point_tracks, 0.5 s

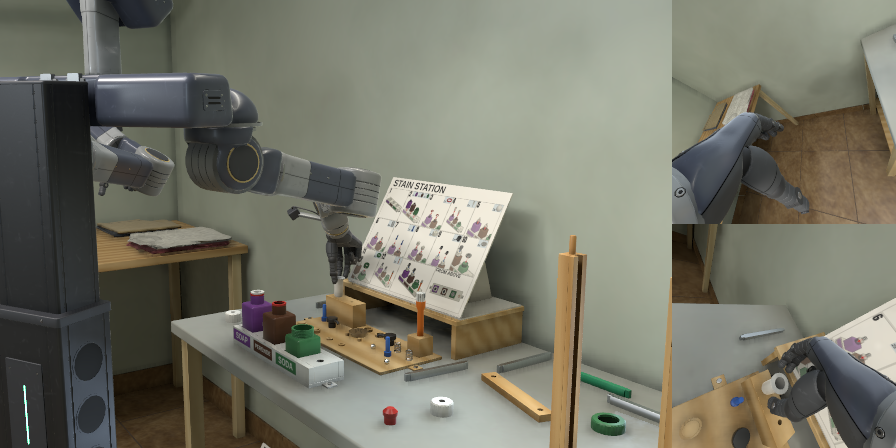R 7 130 1871, 0 99 17, 32 -16 93, 44, tips 15 17 125, 23 77 125, 6 77 125, -10 41 66, -21 39 60. L -577 -93 1956, 0 99 17, -45 15 -88, 96, tips 15 12 123, 21 -106 124, 4 -106 125, -13 -107 122, -28 -104 102. Base. Camera 564, 0 -99 -17
0: (337.5, 227.7, 1.851)
1: (333.5, 277.3, 1.841)
2: (341.7, 271.6, 1.901)
3: (0.015, 0.017, 0.125)
4: (0.023, 0.077, 0.125)
5: (0.006, 0.077, 0.125)
6: (-0.010, 0.041, 0.066)
7: (-0.021, 0.039, 0.060)
10: (114.8, 142.4, 1.936)
11: (101.3, 190.3, 1.905)
12: (132.3, 185.6, 2.007)
13: (0.015, 0.012, 0.123)
14: (0.021, -0.106, 0.124)
15: (0.004, -0.106, 0.125)
16: (-0.013, -0.107, 0.122)
17: (-0.028, -0.104, 0.102)
base: (0.000, 0.000, 0.000)

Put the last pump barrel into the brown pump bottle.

0: (337.6, 228.0, 1.851)
1: (334.8, 276.7, 1.850)
2: (340.6, 272.6, 1.893)
3: (0.015, 0.027, 0.125)
4: (0.023, 0.067, 0.125)
5: (0.006, 0.068, 0.125)
6: (-0.010, 0.041, 0.067)
